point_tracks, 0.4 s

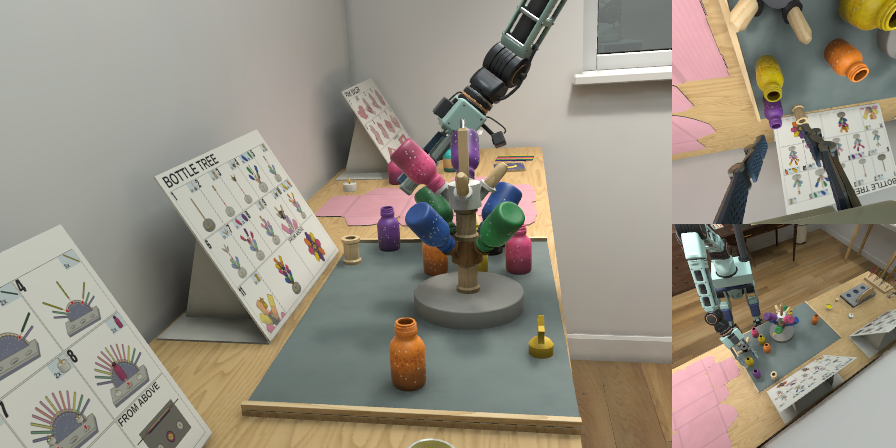R 144 -86 1342, -62 75 22, -3 26 -97, 60. Base. Camera 458, -8 -96 -28
0: (449.1, 130.7, 1.316)
1: (407.1, 174.9, 1.381)
2: (410.3, 182.9, 1.304)
base: (0.000, 0.000, 0.000)

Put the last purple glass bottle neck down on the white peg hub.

0: (443.7, 149.3, 1.336)
1: (401.7, 190.0, 1.404)
2: (403.5, 199.8, 1.327)
